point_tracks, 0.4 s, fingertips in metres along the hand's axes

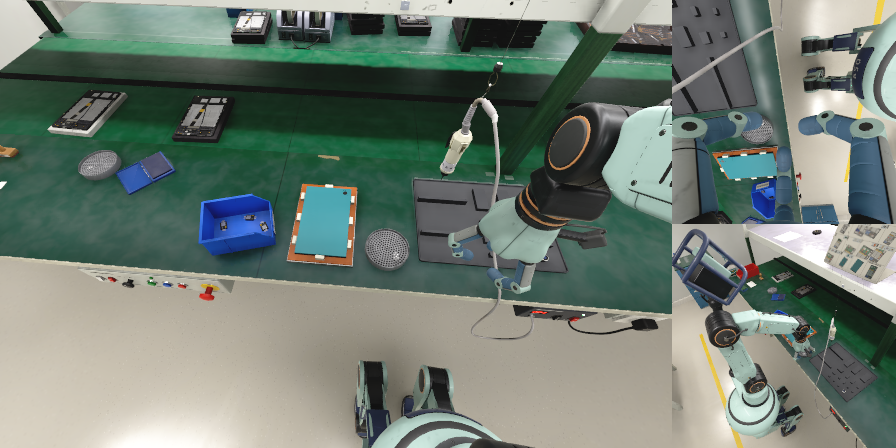R 247 62 467, -2 52 85, -68 62 -39, 41, tips 0 -35 137, 22 13 133, -22 13 133. Base. Head 5 58. Camera 636, 0 -53 -85
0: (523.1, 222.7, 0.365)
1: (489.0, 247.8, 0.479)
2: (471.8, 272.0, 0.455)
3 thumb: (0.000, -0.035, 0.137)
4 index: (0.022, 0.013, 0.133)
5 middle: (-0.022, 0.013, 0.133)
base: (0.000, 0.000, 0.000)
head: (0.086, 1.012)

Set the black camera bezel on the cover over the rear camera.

0: (618.7, 237.4, 0.354)
1: (564.6, 264.5, 0.463)
2: (546.1, 280.6, 0.449)
3 thumb: (0.000, -0.027, 0.134)
4 index: (0.019, 0.011, 0.132)
5 middle: (-0.019, 0.011, 0.132)
